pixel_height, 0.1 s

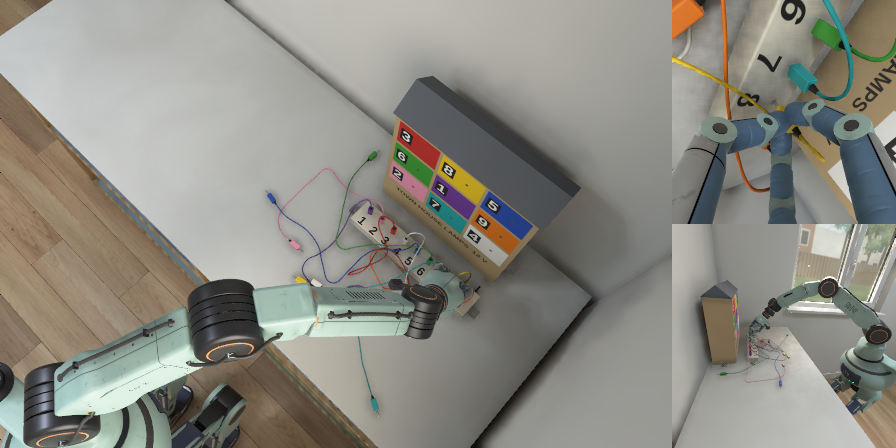R 261 1225 369, 43 78 45, 55 -62 56, 1, tips 0 -3 143, 11 3 146, -10 3 146. Base. Camera 1284, 1 92 38, 100 -1 0

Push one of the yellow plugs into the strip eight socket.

R451283056500500500506t500510494i477491485m522491485
